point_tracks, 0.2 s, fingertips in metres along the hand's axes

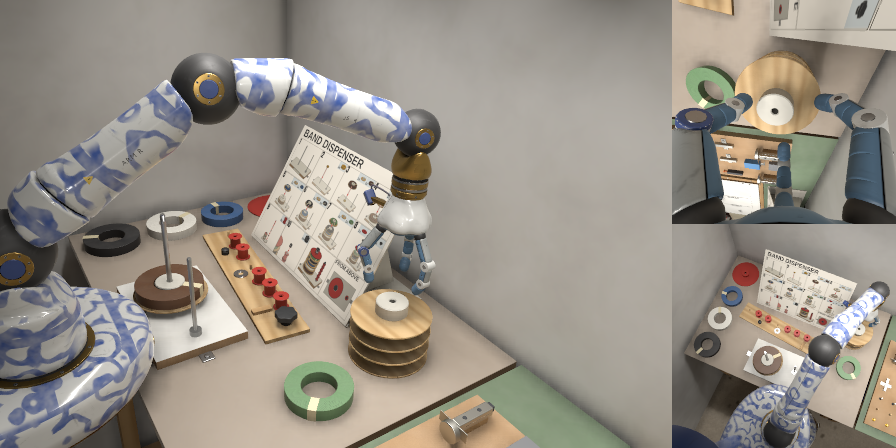R 106 89 981, -8 92 38, 99 2 16, 79, tips 0 -48 147, 41 23 146, -41 24 147. Base. Camera 676, 4 -89 -46
0: (404.9, 209.8, 0.935)
1: (368.2, 273.9, 0.973)
2: (423.5, 274.1, 0.989)
3 thumb: (0.000, -0.048, 0.147)
4 index: (0.041, 0.023, 0.146)
5 middle: (-0.041, 0.024, 0.147)
base: (0.000, 0.000, 0.000)

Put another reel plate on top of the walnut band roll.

0: (404.8, 210.4, 0.935)
1: (368.2, 274.5, 0.973)
2: (423.6, 274.7, 0.989)
4 index: (0.041, 0.024, 0.146)
